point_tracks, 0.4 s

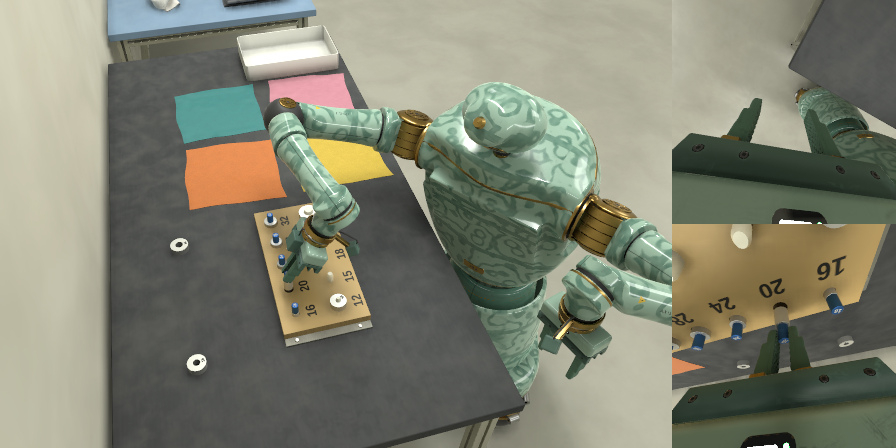R -103 106 1285, -49 66 56, 18 71 -68, 14. L 396 237 1058, 1 69 72, -50 -62 60, 57. Base. Camera 1078, 0 -69 -72
0: (313.9, 236.0, 1.218)
1: (286.6, 266.3, 1.297)
2: (288.6, 278.2, 1.274)
10: (576.6, 317.3, 0.971)
11: (542.2, 340.2, 1.081)
12: (573.9, 373.0, 1.034)
base: (0.000, 0.000, 0.000)

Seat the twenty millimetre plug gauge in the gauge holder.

0: (314.2, 239.0, 1.224)
1: (287.4, 271.3, 1.298)
2: (288.5, 278.4, 1.285)
